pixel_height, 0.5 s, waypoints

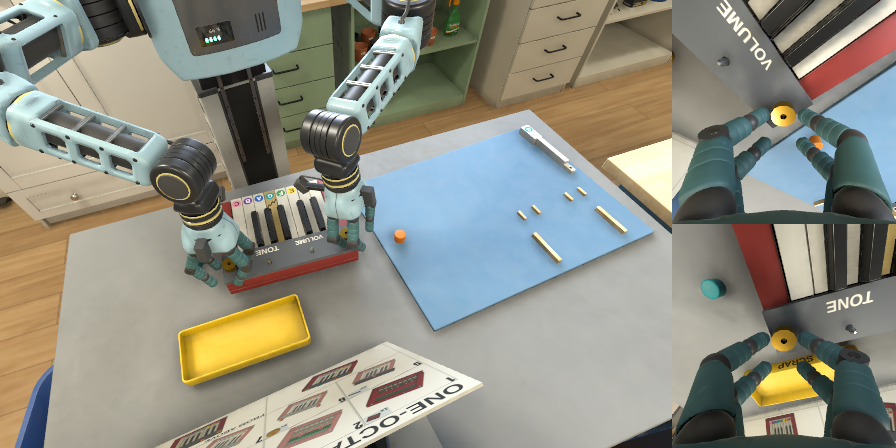R -218 564 343, 0 99 -11, 100 0 2, 29, tips 19 -22 131, 19 22 131, -19 22 131, -19 -22 131. L 11 562 416, 15 99 -5, 36 0 93, 28, tips 18 22 131, 19 -22 131, -19 -22 131, -19 22 131. Base. Camera 630, -4 79 62, 100 5 0

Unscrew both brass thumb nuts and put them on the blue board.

R226271066500496500491t500506498i500491498m500489498r500511498 L355233068499496500493t500498500i500503500m500508500r500492500 B500500500
